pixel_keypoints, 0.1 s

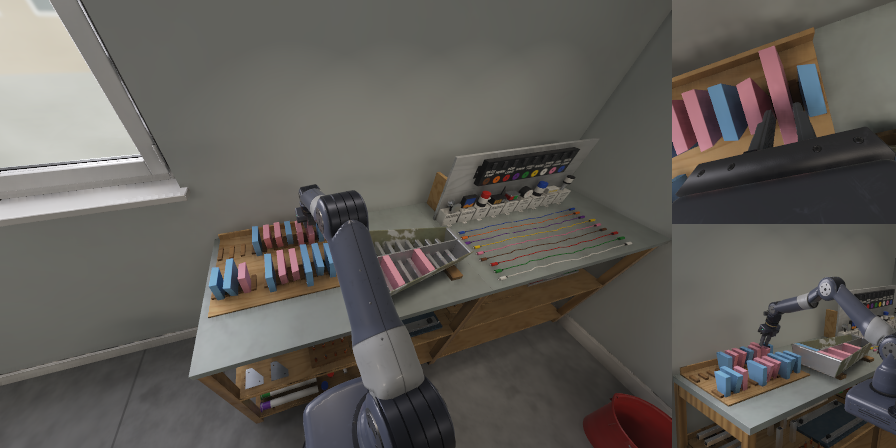R -114 1 981, -11 45 89, 96 -17 21, 28. Base. Camera 760, 0 -76 -65

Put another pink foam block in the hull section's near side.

R473483515470504514477502512 B500500500
